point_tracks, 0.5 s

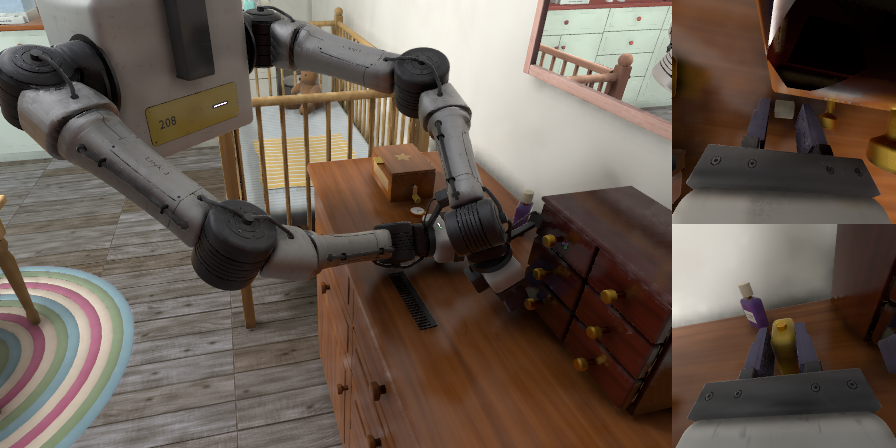R 278 17 895, 98 -10 16, 19 53 -83, 28. L 299 118 795, 52 65 56, 22 53 -82, 34. Base. Camera 557, 0 -84 -54
0: (420.0, 238.6, 0.876)
1: (473.8, 225.1, 0.915)
2: (484.9, 238.6, 0.875)
10: (485.8, 248.2, 0.728)
11: (517.8, 302.0, 0.773)
12: (501.2, 281.8, 0.817)
base: (0.000, 0.000, 0.000)

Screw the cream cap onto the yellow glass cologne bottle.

0: (420.0, 238.5, 0.876)
1: (474.5, 225.9, 0.912)
2: (484.2, 237.7, 0.878)
10: (487.2, 251.7, 0.734)
11: (516.4, 301.8, 0.785)
12: (504.8, 287.6, 0.816)
